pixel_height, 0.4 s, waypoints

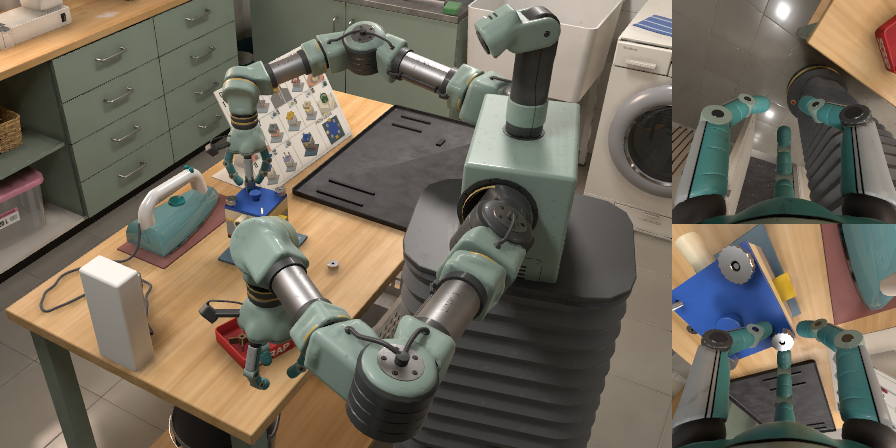R -206 905 1476, 0 100 0, -15 0 99, 32, tips 0 -24 147, 21 12 146, -20 12 146. L -99 835 810, 0 100 0, -49 0 87, 37, tips 0 27 146, 23 -13 146, -23 -13 146. Base. Camera 1060, 0 57 82, 100 0 0

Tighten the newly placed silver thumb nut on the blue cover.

R249180156500394500490t500505500i496498500m504498500 L273369225500500500500t500499500i500500500m500501500 B500500500
